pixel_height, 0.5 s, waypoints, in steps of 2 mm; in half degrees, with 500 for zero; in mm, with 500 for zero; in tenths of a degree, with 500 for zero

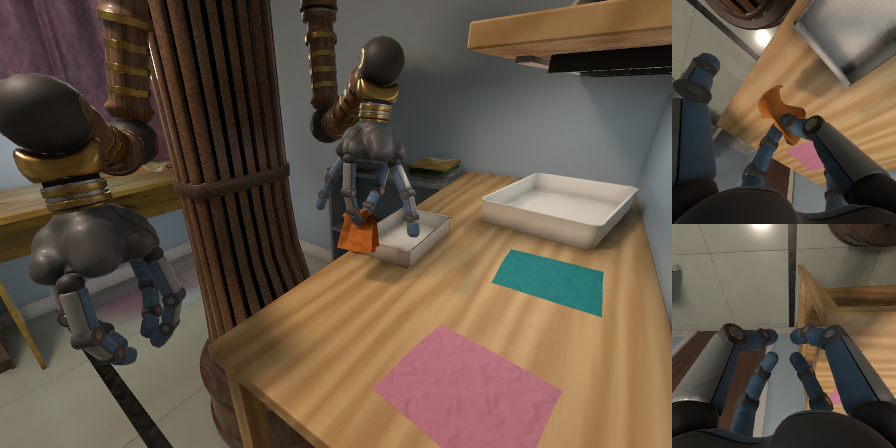R -275 290 316, 13 98 -12, 99 -12 9, 33, tips 0 -26 179, 26 0 179, 0 26 178, -26 0 179. L 43 232 579, -14 98 -16, 66 21 72, 0, tips 0 7 180, 116 0 177, 0 -12 180, -116 0 177. Base. Camera 1178, -1 40 92, 100 4 0

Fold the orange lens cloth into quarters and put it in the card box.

R136336444500500500501t500500500i500500500m500500500r500500500 L374203477503502497501t500485491i500500500m500522487r500500500 B500500500
